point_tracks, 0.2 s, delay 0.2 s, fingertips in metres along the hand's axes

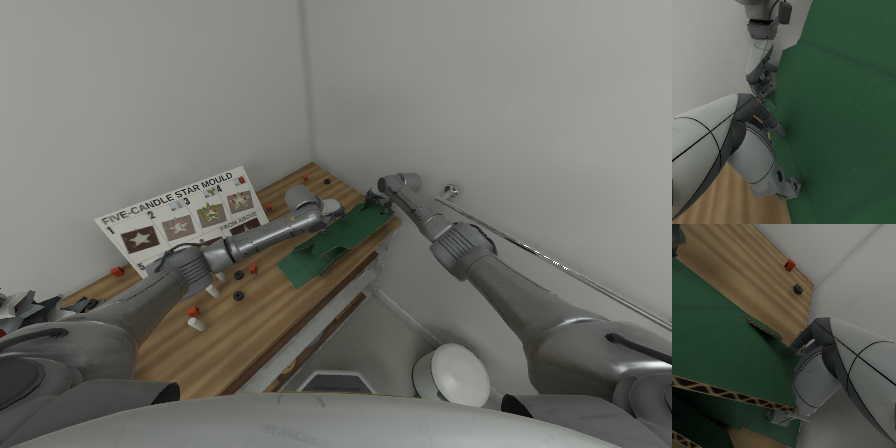R 172 -70 981, 6 59 80, -66 -58 48, 53, tips 11 5 134, 15 101 135, 7 47 78, -11 44 70. L -5 5 861, 4 61 80, -75 54 -37, 43, tips 12 -8 133, 17 -88 136, 7 -47 81, -11 -44 71. Base. Head 2 51. Camera 732, 0 -63 -77
0: (376.9, 187.2, 0.885)
1: (380.6, 211.6, 0.964)
2: (368.2, 202.5, 0.999)
3 thumb: (0.011, 0.005, 0.134)
4 index: (0.015, 0.101, 0.135)
5 middle: (0.007, 0.047, 0.078)
6 ring: (-0.011, 0.044, 0.070)
10: (331.9, 203.3, 0.765)
11: (327.4, 228.9, 0.849)
12: (339.7, 220.0, 0.872)
13 thumb: (0.012, -0.008, 0.133)
14 index: (0.017, -0.088, 0.136)
15 middle: (0.007, -0.047, 0.081)
16 ring: (-0.011, -0.044, 0.071)
base: (0.000, 0.000, 0.000)
head: (0.028, 0.888)

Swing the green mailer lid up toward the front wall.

0: (376.9, 190.9, 0.898)
1: (380.5, 215.1, 0.975)
2: (368.1, 205.8, 1.011)
3 thumb: (0.011, 0.002, 0.134)
4 index: (0.016, 0.100, 0.135)
10: (329.3, 199.1, 0.706)
11: (323.2, 227.9, 0.786)
12: (337.0, 218.3, 0.813)
13 thumb: (0.012, -0.010, 0.133)
14 index: (0.016, -0.093, 0.136)
head: (0.027, 0.886)
